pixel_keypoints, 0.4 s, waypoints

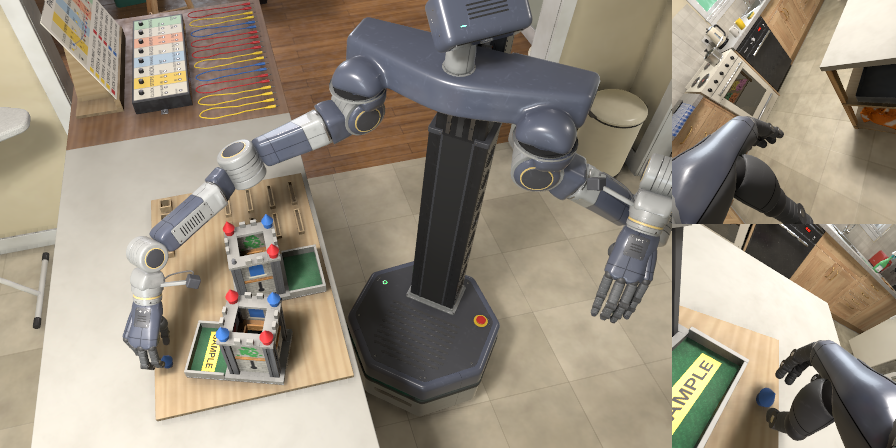R -387 283 1282, 4 64 77, -16 76 -63, 38, tips 15 20 124, 24 73 126, 6 73 125, -10 40 66, -22 40 59. L 514 122 1102, 3 64 77, 46 -69 56, 96, tips 15 12 123, 21 -106 124, 4 -106 125, -13 -107 122, -28 -104 102. Base. Camera 1219, -3 -64 -77

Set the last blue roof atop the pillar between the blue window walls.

R315663526335683525325722523t500501501i500500500m500500500r500500499l500500499 L788537500 B500500500
